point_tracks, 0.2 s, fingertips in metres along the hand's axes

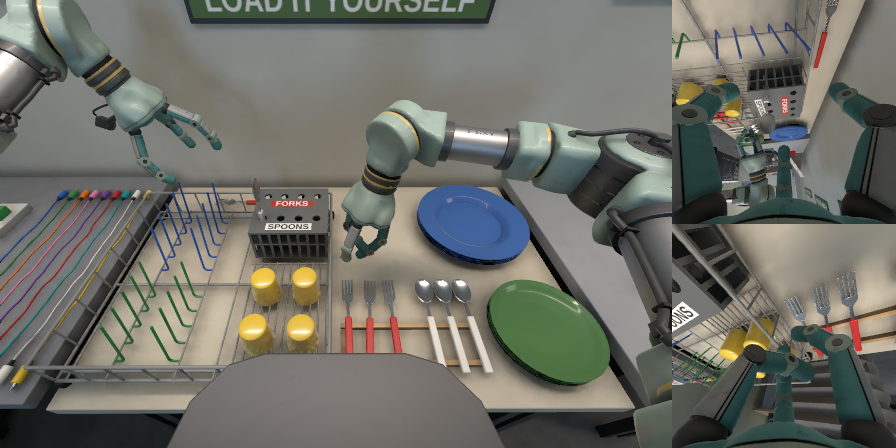R 31 52 555, -26 77 59, 52 62 -58, 24, tips 0 26 111, 15 9 147, -15 8 147. L -287 -138 562, 43 56 71, -41 -57 71, 109, tips 0 63 147, 54 -31 147, -54 -31 147. Base. Head 0 46. Camera 1317, 0 -69 -72
0: (371.0, 199.2, 0.484)
1: (344.6, 242.0, 0.568)
2: (357.1, 257.2, 0.542)
3 thumb: (0.000, 0.026, 0.111)
4 index: (0.015, 0.009, 0.147)
5 middle: (-0.015, 0.008, 0.147)
10: (133.2, 100.4, 0.477)
11: (188.2, 141.1, 0.607)
12: (191.6, 167.2, 0.516)
13 thumb: (0.000, 0.063, 0.147)
14 index: (0.054, -0.031, 0.147)
15 middle: (-0.054, -0.031, 0.147)
base: (0.000, 0.000, 0.000)
head: (-0.001, 0.798)

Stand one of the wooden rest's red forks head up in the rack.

0: (384.6, 214.4, 0.486)
1: (367.9, 262.4, 0.563)
2: (377.1, 276.9, 0.527)
3 thumb: (0.000, 0.026, 0.112)
4 index: (0.015, 0.008, 0.146)
5 middle: (-0.015, 0.008, 0.146)
10: (133.3, 100.3, 0.477)
11: (188.3, 141.0, 0.607)
12: (191.7, 167.3, 0.516)
